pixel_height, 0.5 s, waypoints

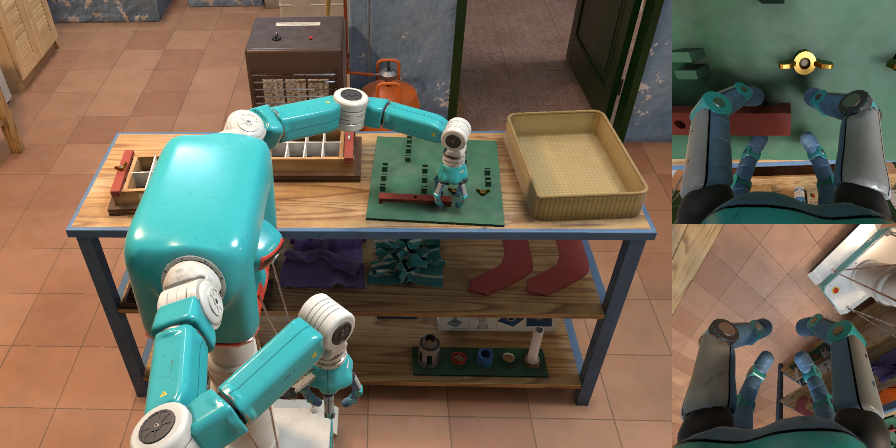R -45 1027 708, 0 100 0, 5 0 100, 34, tips 0 -24 123, 24 0 123, 0 24 123, -24 0 123. L 275 1209 1497, -1 100 0, 79 1 61, 52, tips 0 33 123, 33 0 123, 0 -33 124, -33 0 123. Base. Camera 1240, -2 65 76, 100 4 0

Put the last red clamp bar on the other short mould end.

R331400212500499499501t500500500i501500500m500500500r499500500 L441187065500500500499t500501500i500500499m500500500r500500500 B499500500
